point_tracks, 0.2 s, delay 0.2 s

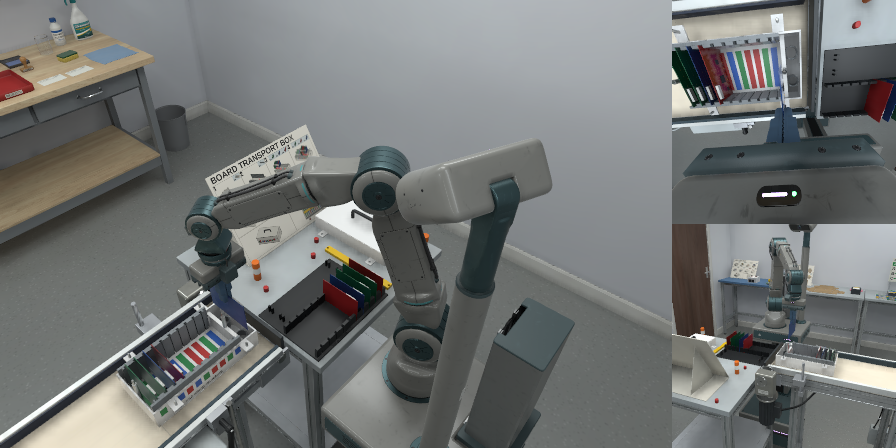R -248 159 1113, 1 76 65, 66 -49 57, 1. Base. Camera 1090, -1 -76 -65
0: (215.4, 255.4, 1.035)
1: (220.7, 296.8, 1.107)
2: (227.9, 291.5, 1.119)
base: (0.000, 0.000, 0.000)

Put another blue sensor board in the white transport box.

0: (164.2, 274.3, 0.992)
1: (172.9, 316.0, 1.064)
2: (180.7, 310.5, 1.075)
